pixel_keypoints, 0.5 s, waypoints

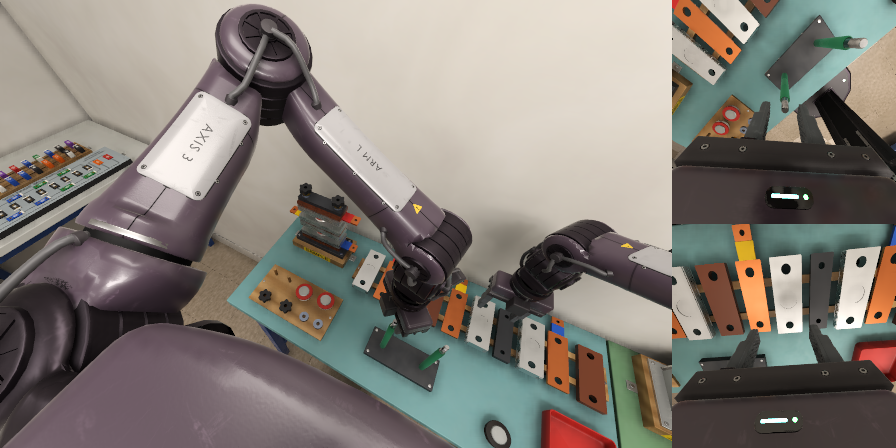R 405 214 633, 0 64 77, 88 37 -31, 65. L 129 202 541, 0 64 77, 20 76 -62, 36. Base. Camera 779, 0 -64 -77

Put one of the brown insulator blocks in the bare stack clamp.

R629575642598595620628616625 L550546519555618499530565532 B500500500
